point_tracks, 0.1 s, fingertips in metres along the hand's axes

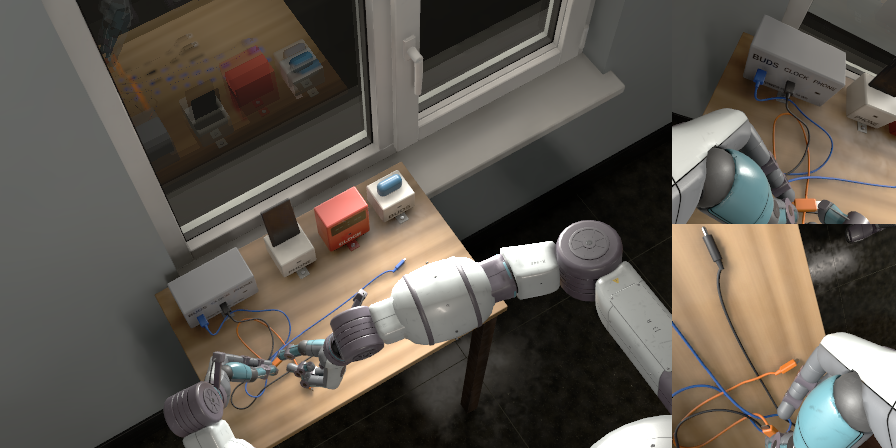R -93 282 1960, -83 3 55, 38 75 54, 7, tips 22 38 153, 24 78 155, 9 54 87. L -144 296 1970, 80 3 59, 57 23 -79, 0, tips 21 -47 154, 25 -66 156, 9 -54 82. Base. Camera 1946, -7 -46 -88
0: (338.5, 364.2, 1.894)
1: (286.5, 356.8, 1.952)
2: (291.9, 365.8, 1.967)
3 thumb: (0.022, 0.038, 0.153)
4 index: (0.024, 0.078, 0.155)
5 middle: (0.009, 0.054, 0.087)
10: (213.0, 371.2, 1.899)
11: (267.1, 369.1, 1.962)
12: (262.1, 365.7, 1.978)
13 thumb: (0.021, -0.047, 0.154)
14 index: (0.025, -0.066, 0.156)
15 middle: (0.009, -0.054, 0.082)
base: (0.000, 0.000, 0.000)

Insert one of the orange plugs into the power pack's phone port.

0: (351.2, 362.6, 1.881)
1: (297.8, 353.8, 1.938)
2: (304.3, 365.5, 1.956)
3 thumb: (0.022, 0.033, 0.153)
4 index: (0.023, 0.082, 0.154)
5 middle: (0.009, 0.054, 0.090)
10: (214.7, 371.3, 1.895)
11: (267.4, 366.4, 1.964)
12: (261.7, 363.3, 1.979)
13 thumb: (0.023, -0.058, 0.151)
14 index: (0.027, -0.055, 0.152)
15 middle: (0.009, -0.055, 0.080)
